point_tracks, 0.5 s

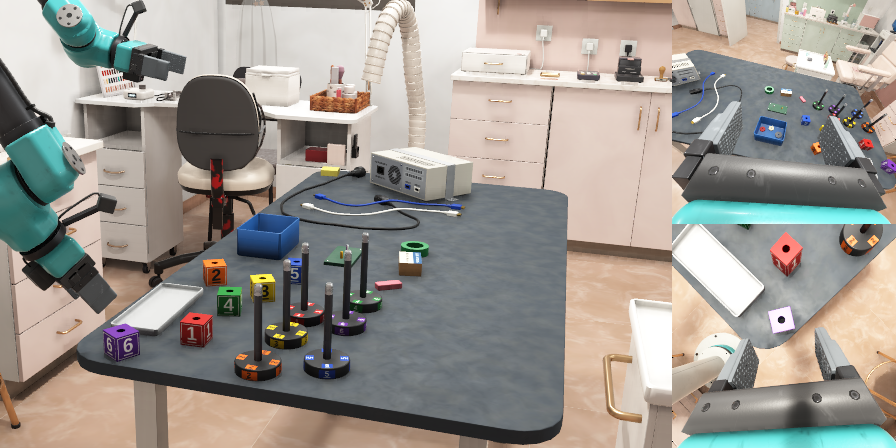R -361 100 1199, 44 70 55, 64 19 -75, 70. L -339 -322 1675, 96 27 -6, -14 30 -94, 94. Camera 563, 3 -96 -29
0: (37.0, 233.9, 1.132)
1: (77.4, 283.3, 1.232)
2: (102.6, 298.8, 1.165)
10: (114.9, 50.7, 1.682)
11: (160.5, 69.4, 1.621)
12: (179.1, 62.9, 1.728)

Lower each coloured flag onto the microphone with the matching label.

0: (58.2, 254.5, 1.150)
1: (83.9, 305.5, 1.248)
2: (112.6, 324.6, 1.185)
10: (115.0, 50.7, 1.682)
11: (160.5, 69.4, 1.621)
12: (179.1, 62.9, 1.729)
